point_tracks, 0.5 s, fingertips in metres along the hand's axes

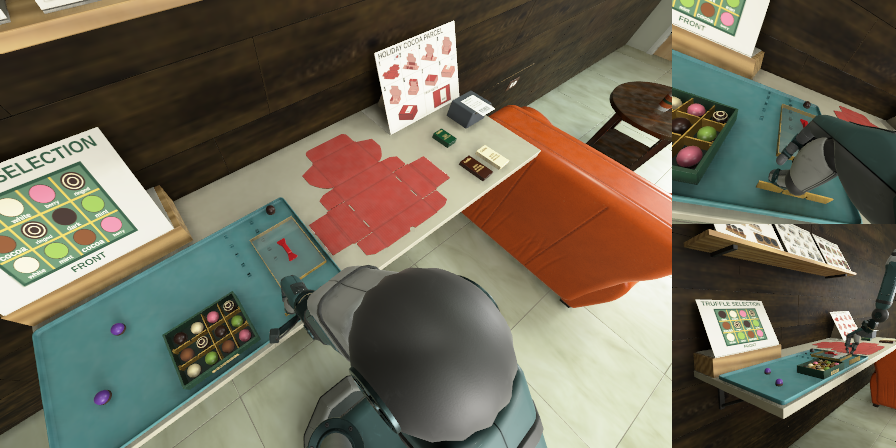R -127 204 725, -28 58 76, -31 -81 50, 2, tips 15 34 124, 16 60 125, 6 43 74. Base. Head 55 58. Camera 797, 0 -53 -85
0: (293.3, 282.8, 0.633)
1: (286.5, 306.6, 0.719)
2: (284.6, 298.5, 0.730)
3 thumb: (0.015, 0.034, 0.124)
4 index: (0.016, 0.060, 0.125)
5 middle: (0.006, 0.043, 0.074)
base: (0.000, 0.000, 0.000)
head: (0.959, 1.014)

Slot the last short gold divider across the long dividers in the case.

0: (293.0, 282.9, 0.633)
1: (286.3, 306.7, 0.719)
2: (284.4, 298.5, 0.730)
3 thumb: (0.015, 0.035, 0.124)
4 index: (0.015, 0.060, 0.125)
5 middle: (0.006, 0.043, 0.075)
base: (0.043, 0.001, 0.032)
head: (0.957, 1.014)
